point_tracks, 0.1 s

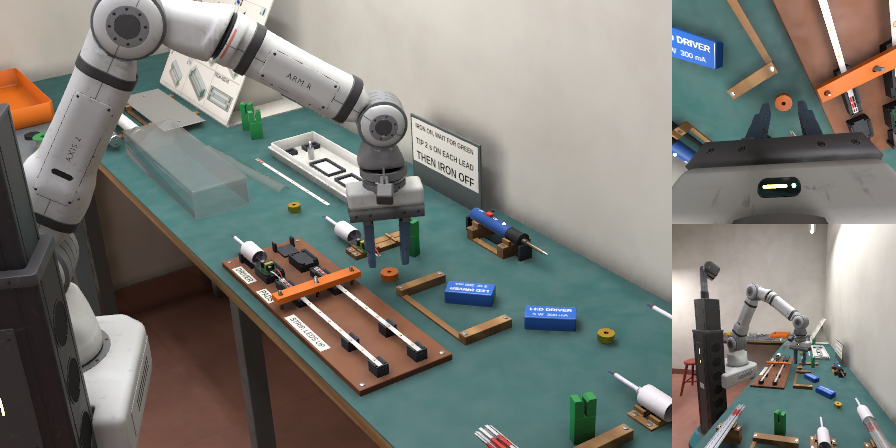R 80 50 1544, 7 90 43, -99 10 -4, 39. Base. Camera 761, -8 -90 -43
0: (383.2, 183.7, 1.491)
1: (406.4, 253.8, 1.545)
2: (367.9, 257.6, 1.542)
base: (0.000, 0.000, 0.000)

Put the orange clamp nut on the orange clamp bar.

0: (383.9, 196.1, 1.500)
1: (407.1, 265.4, 1.553)
2: (368.8, 269.2, 1.551)
